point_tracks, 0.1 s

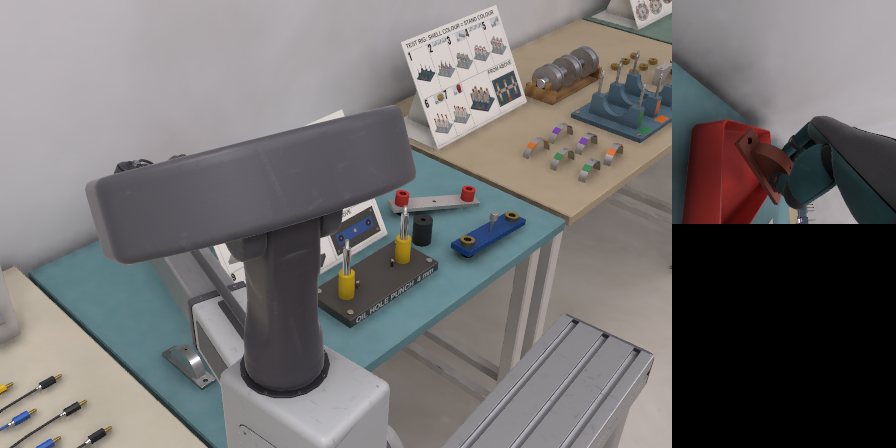R -318 -75 1765, 61 41 67, -17 -76 63, 13, tips 17 33 121, 22 61 123, 4 61 124, -12 55 119, -28 57 108. Base. Camera 1858, 0 -82 -57
0: (152.3, 165.0, 1.684)
1: (193.8, 195.2, 1.754)
2: (192.9, 184.5, 1.775)
3: (0.017, 0.033, 0.121)
4: (0.022, 0.061, 0.123)
5: (0.004, 0.061, 0.124)
6: (-0.012, 0.055, 0.119)
7: (-0.028, 0.057, 0.108)
base: (0.000, 0.000, 0.000)

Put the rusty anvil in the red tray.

0: (154.8, 173.9, 1.701)
1: (196.1, 201.4, 1.774)
2: (195.7, 194.9, 1.786)
3: (0.021, 0.081, 0.086)
4: (0.019, 0.029, 0.108)
5: (0.005, 0.038, 0.111)
6: (-0.011, 0.051, 0.117)
7: (-0.028, 0.058, 0.108)
